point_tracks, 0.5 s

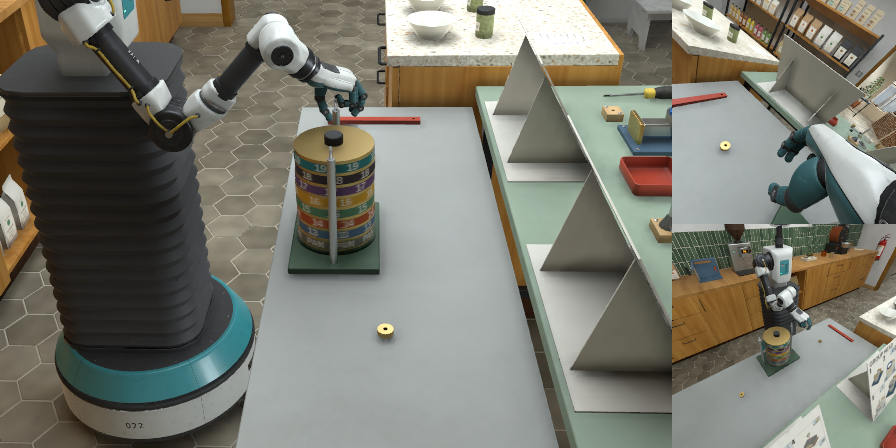R 11 -239 1654, 14 74 66, 94 -30 14, 38, tips 15 20 124, 23 73 125, 6 74 126, -10 40 66, -21 39 59. Base. Camera 878, -2 -84 -54
0: (332.4, 61.6, 1.575)
1: (327.3, 114.8, 1.650)
2: (352.9, 107.1, 1.658)
3: (0.015, 0.020, 0.124)
4: (0.023, 0.073, 0.125)
5: (0.006, 0.074, 0.126)
6: (-0.010, 0.040, 0.066)
7: (-0.021, 0.039, 0.059)
base: (0.000, 0.000, 0.000)

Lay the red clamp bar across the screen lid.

0: (332.2, 61.2, 1.575)
1: (327.1, 114.5, 1.650)
2: (352.9, 106.8, 1.658)
7: (-0.021, 0.040, 0.059)
base: (0.005, -0.013, 0.109)
